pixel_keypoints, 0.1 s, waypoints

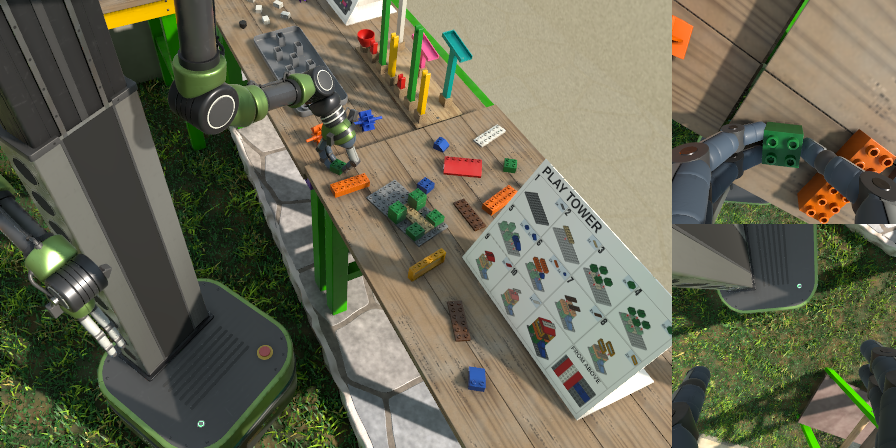R -486 202 1236, 0 62 79, 80 47 -37, 126, tips 0 -75 146, 12 74 147, -12 74 147. L 7 -152 1599, 0 62 79, 81 45 -36, 25, tips 0 20 144, 12 -22 146, -12 -23 146. Base. Camera 1942, 0 -62 -79

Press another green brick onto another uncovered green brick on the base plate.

R235602500232622500280680500i500500500m500500500 L502359500507414502497407498t500473487i500524491m500523491 B500500500
